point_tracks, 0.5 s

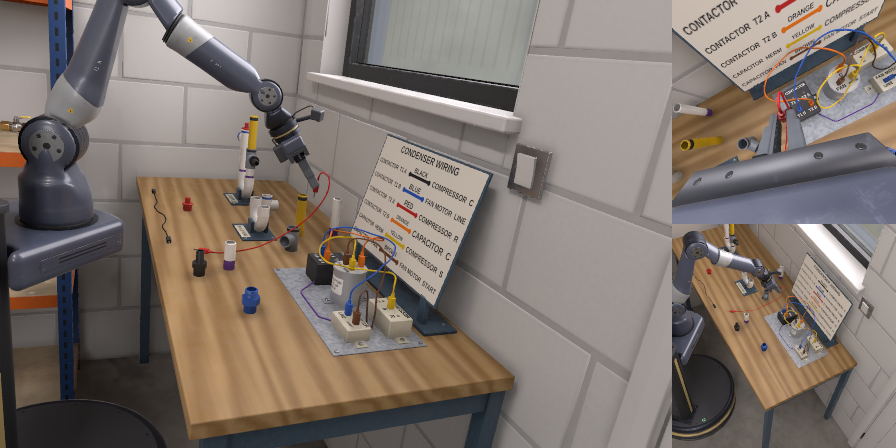R -53 -99 1256, 45 82 35, 16 31 -94, 11. Base. Camera 517, 12 -95 -30
0: (287.5, 135.5, 1.214)
1: (311.5, 179.0, 1.271)
2: (313.1, 182.1, 1.242)
base: (0.000, 0.000, 0.000)

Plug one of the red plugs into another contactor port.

0: (306.2, 175.3, 1.197)
1: (333.4, 214.8, 1.254)
2: (335.5, 217.4, 1.236)
